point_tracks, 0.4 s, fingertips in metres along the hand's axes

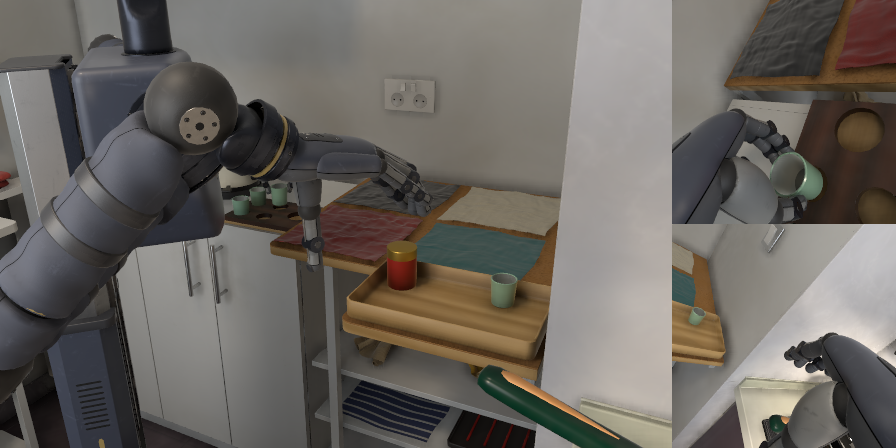R 26 6 647, 33 80 50, 81 -51 28, 96, tips 15 -12 123, 21 106 124, 4 106 125, -13 107 122, -28 104 102. L -148 -95 1662, 3 93 37, -95 14 -28, 35, tips 15 -20 124, 24 -70 125, 6 -68 125, -10 -43 56, -22 -42 51. Base. Camera 1421, -3 -93 -37
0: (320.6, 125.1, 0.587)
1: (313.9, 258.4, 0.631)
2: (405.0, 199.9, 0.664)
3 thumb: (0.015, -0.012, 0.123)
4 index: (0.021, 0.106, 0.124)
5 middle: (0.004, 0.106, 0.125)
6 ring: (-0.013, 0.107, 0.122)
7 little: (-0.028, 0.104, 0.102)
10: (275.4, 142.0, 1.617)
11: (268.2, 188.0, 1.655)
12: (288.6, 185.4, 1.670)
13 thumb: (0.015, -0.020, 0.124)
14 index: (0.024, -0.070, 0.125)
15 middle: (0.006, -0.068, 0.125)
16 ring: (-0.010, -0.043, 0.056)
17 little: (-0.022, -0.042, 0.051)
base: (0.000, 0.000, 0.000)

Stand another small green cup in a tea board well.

10: (275.8, 145.9, 1.621)
11: (271.3, 191.3, 1.661)
12: (286.2, 189.4, 1.672)
13 thumb: (0.016, -0.035, 0.121)
14 index: (0.023, -0.062, 0.123)
15 middle: (0.006, -0.062, 0.123)
16 ring: (-0.010, -0.042, 0.056)
17 little: (-0.021, -0.041, 0.052)
